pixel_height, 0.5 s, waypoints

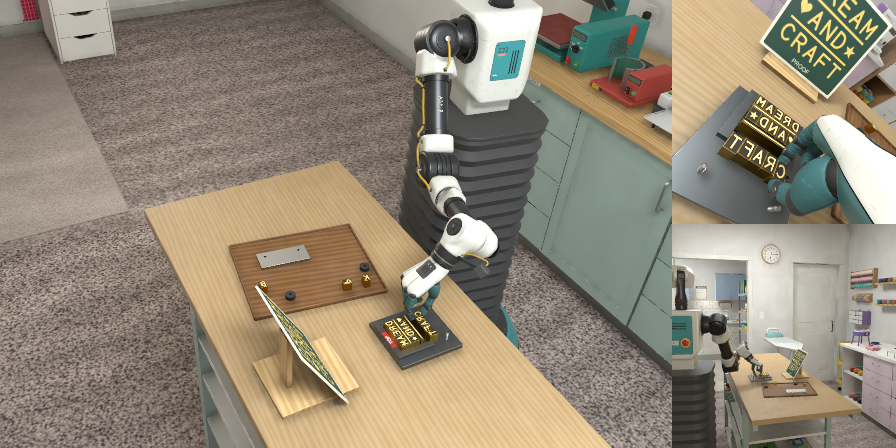R 240 1164 1176, -1 100 -1, -89 -2 -45, 7, tips 16 32 124, 17 63 125, 6 45 63, -10 43 56, -22 42 50. Base. Camera 1204, 3 61 79, 100 -4 0

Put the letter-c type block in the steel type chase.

R415312040500500500493t504527489i504473488m500500500r500500500l500500500 B500500500
